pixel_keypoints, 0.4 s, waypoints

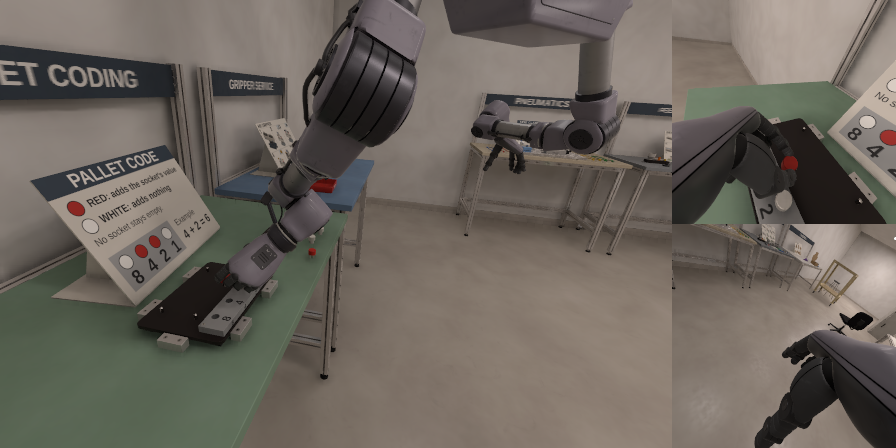R 620 -210 1199, -8 86 50, 98 -1 17, 96, tips 15 -12 123, 26 105 124, 5 106 125, -16 106 122, -40 102 103. L -228 110 661, -63 48 61, 41 -46 79, 7, tips 13 -30 124, 22 -59 126, 5 -45 63, -12 -43 55, -28 -40 51. Base. Camera 1301, 6 -92 -39

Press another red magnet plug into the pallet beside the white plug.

R673369500648415500675416500 L423565471397594469390604476t506482494i499519492m500500500r500500500l500500500 B500500500
